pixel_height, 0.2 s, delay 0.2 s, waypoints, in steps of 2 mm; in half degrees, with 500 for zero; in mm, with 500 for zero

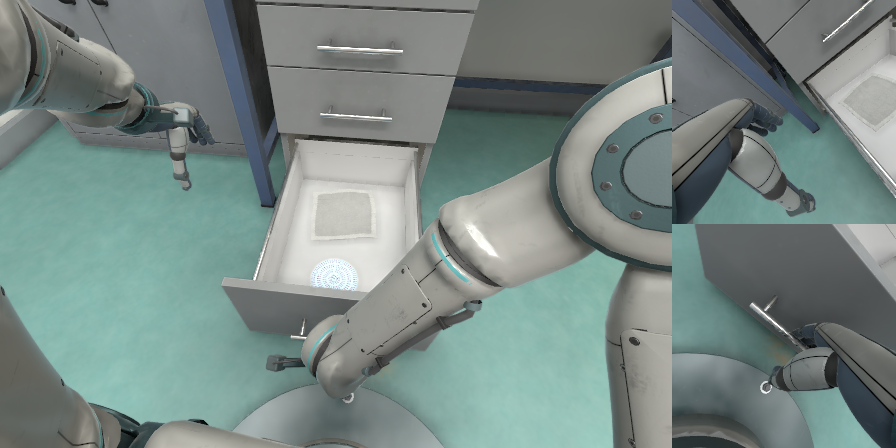R -5 617 138, -3 93 -36, 11 37 92, 58, tips 22 50 117, 23 124 108, 4 122 118, -14 124 110, -32 109 93. L -244 359 427, 0 100 0, -7 0 -100, 93, tips 15 10 122, 21 -103 119, 4 -105 123, -13 -106 119, -28 -102 98. Camera 786, 0 79 62, 100 0 0

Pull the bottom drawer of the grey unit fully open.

R331377084499501500489t495497502i500491506m501488505r501504497l496498502
